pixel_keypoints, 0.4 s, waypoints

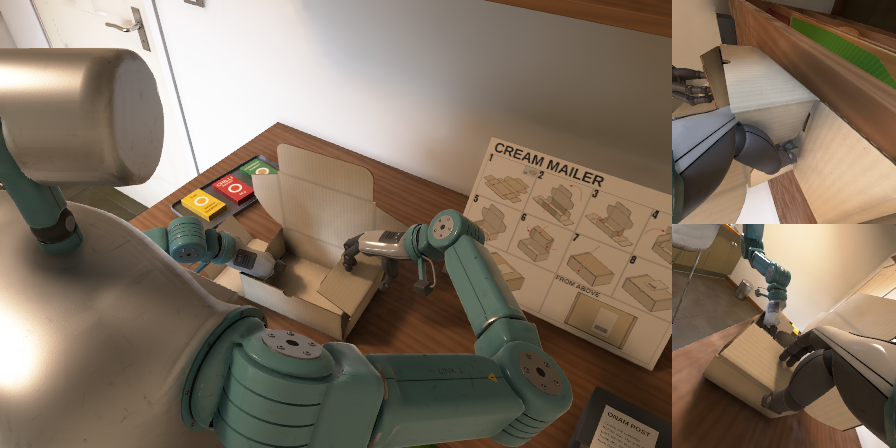R 58 95 983, -19 63 75, -82 -52 22, 57, tips 15 10 124, 21 83 126, 4 83 125. L -141 88 1137, 24 5 97, -91 -33 24, 0, tips 14 -37 124, 21 -49 124, 6 -50 124. Base. Camera 847, -3 -74 -68

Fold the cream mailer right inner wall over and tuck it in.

R534521533537595529502560530t500500500i500500500m501500500 L413566508430560507438565507t505467483i499520489m499509494 B500500500
